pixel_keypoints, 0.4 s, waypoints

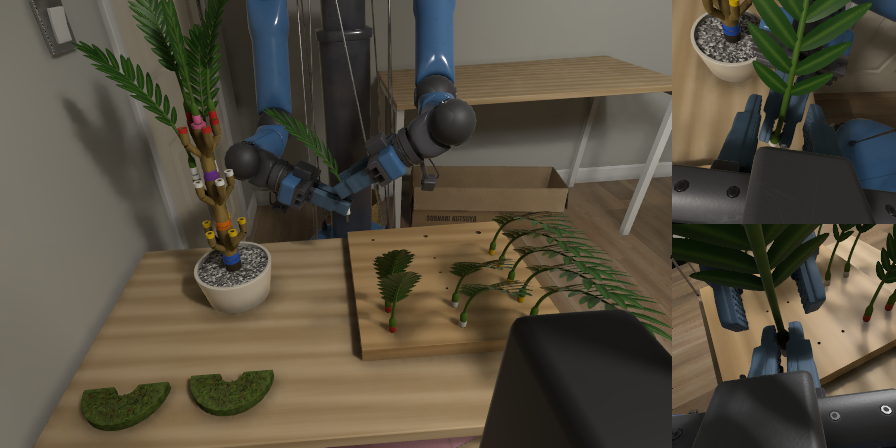R 16 -38 798, 91 40 -9, -31 52 -79, 10. L 17 -76 773, -79 41 45, 18 -54 82, 40. Base. Camera 1264, -6 -84 -55

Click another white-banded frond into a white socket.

R453434500508466495506474505 L600327423536355440531384393 B500500500
